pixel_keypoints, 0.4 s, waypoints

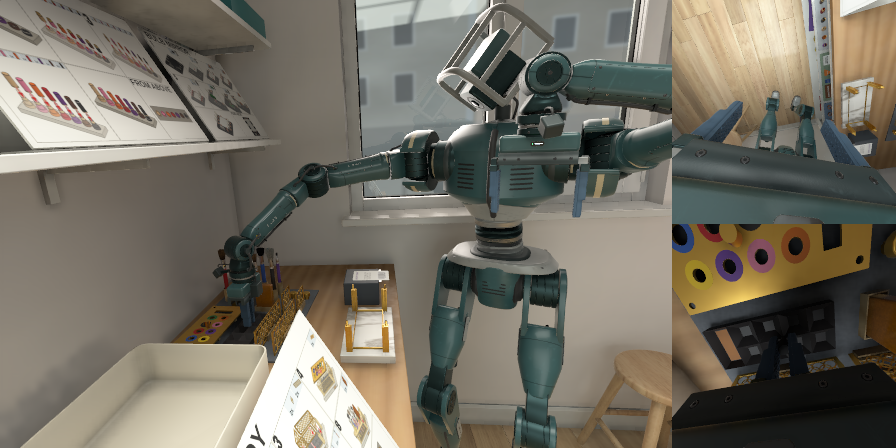R -240 265 964, 6 97 25, 19 -25 95, 13. L 336 -29 593, 6 97 24, -84 -8 54, 110. Base. Camera 517, -6 -97 -24

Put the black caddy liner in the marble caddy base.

R405548483410613489413608477 B500500500
